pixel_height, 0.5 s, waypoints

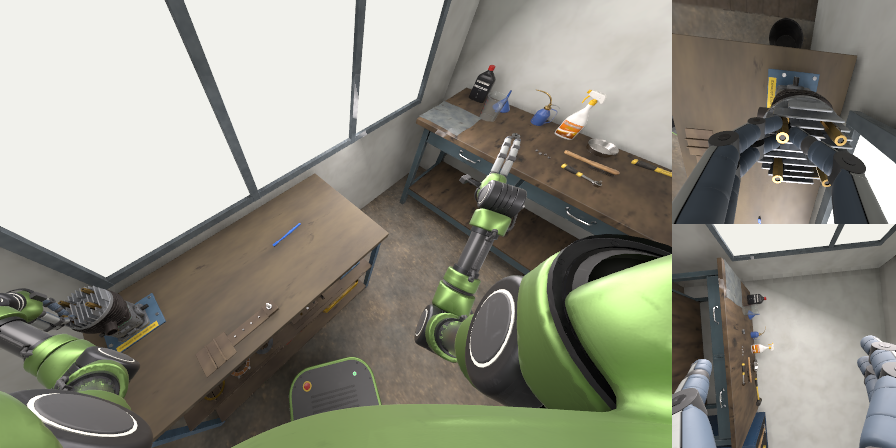R 488 493 563, 46 0 89, 0 -100 0, 126, tips 0 -87 139, 12 86 140, -12 85 140. L -826 755 181, 0 100 0, -68 0 73, 6, tips 0 13 145, 12 -10 147, -12 -11 147. Base. Camera 1029, 0 82 57, 100 0 0

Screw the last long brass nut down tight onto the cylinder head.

R494164536500500500499t500500500i500501499m500500499 L063316273498630508494t500489495i500509496m500507497 B500500500
